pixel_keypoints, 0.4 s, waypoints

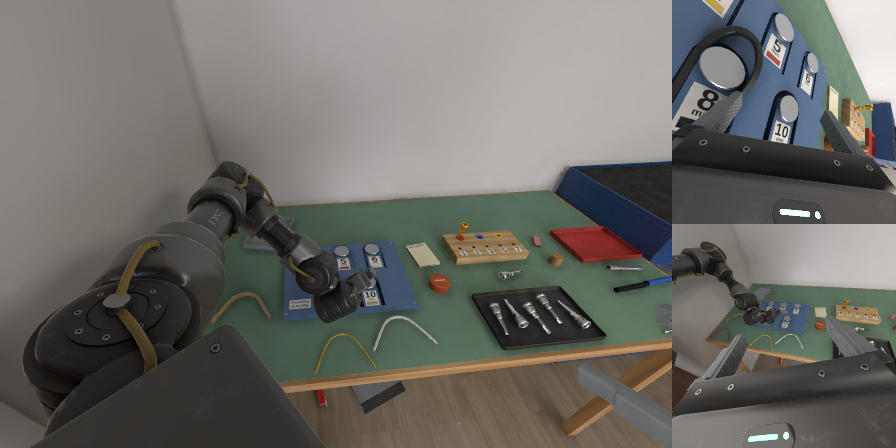R 280 115 264, -36 -25 90, 89 -36 26, 110. L 52 163 810, 26 -1 97, 80 -56 -22, 110. Camera 1532, 0 -80 -60

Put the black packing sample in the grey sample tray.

R934874505 L507579532535549527497585528
